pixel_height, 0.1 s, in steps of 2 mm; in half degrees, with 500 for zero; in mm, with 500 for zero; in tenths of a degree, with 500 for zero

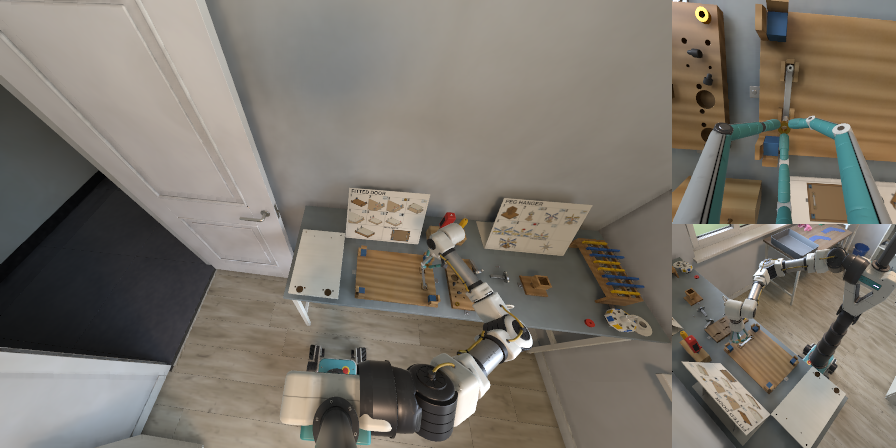R 457 1054 471, 0 100 -1, -84 1 54, 15, tips 0 -13 199, 12 7 199, -12 7 199. Base. Camera 1984, 0 82 57, 100 1 0

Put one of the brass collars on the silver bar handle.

R425264463501500500485t500508497i492494497m508494497 B500500500
